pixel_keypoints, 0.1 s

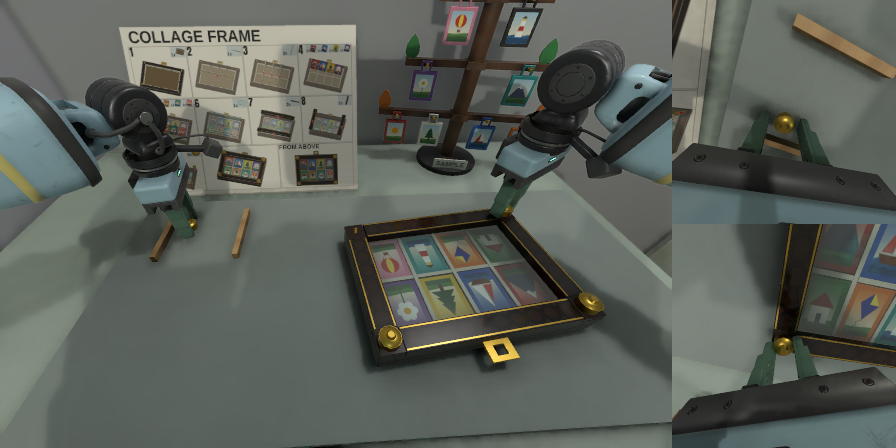R 296 -32 478, 0 70 71, -84 38 -38, 25. L -275 -3 506, 0 71 70, 23 68 -70, 39. Base. Camera 376, 0 -71 -70

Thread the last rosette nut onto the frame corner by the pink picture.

R702379499672466496659479501 L323414500351507515354486486 B500500500
